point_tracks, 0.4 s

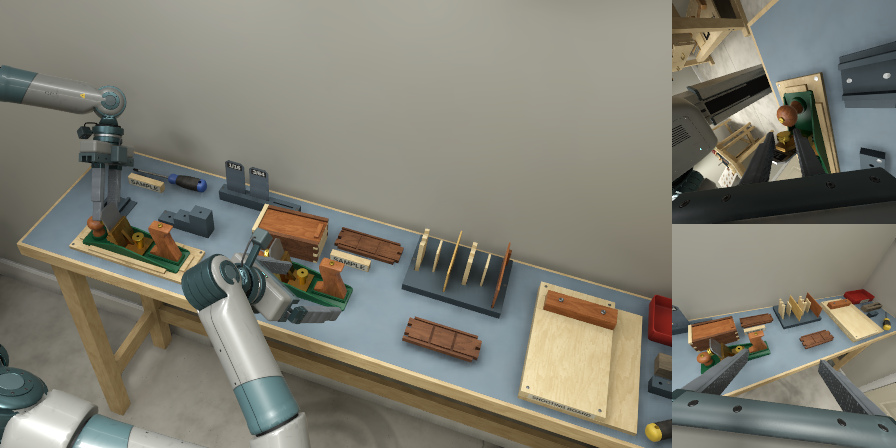R -51 121 1220, 52 12 84, 67 56 -50, 128. L -529 -19 1532, -3 100 0, 39 1 92, 34. Base. Camera 1200, 4 -69 -72
0: (267.0, 286.2, 1.119)
1: (281.6, 265.3, 1.257)
2: (334.1, 314.4, 1.183)
10: (106.1, 162.5, 1.532)
11: (112.6, 215.1, 1.557)
12: (95.8, 214.6, 1.507)
base: (0.000, 0.000, 0.000)

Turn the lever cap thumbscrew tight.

0: (266.7, 286.3, 1.118)
1: (281.4, 265.4, 1.256)
2: (333.9, 314.5, 1.183)
10: (107.3, 162.6, 1.533)
11: (107.2, 215.1, 1.541)
12: (100.9, 214.7, 1.522)
